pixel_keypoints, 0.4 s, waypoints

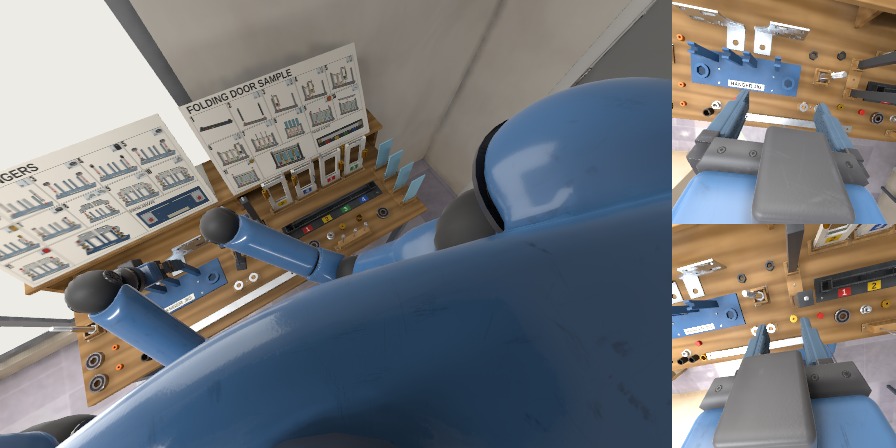R -275 29 716, -17 11 98, 87 -44 20, 46. L -477 136 655, -19 6 98, 87 -44 20, 94. Base. Head -29 66. Camera 947, 0 -41 -91

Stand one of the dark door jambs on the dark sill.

R396507498395521499416506498 L296585499345559499303589500 B500453511
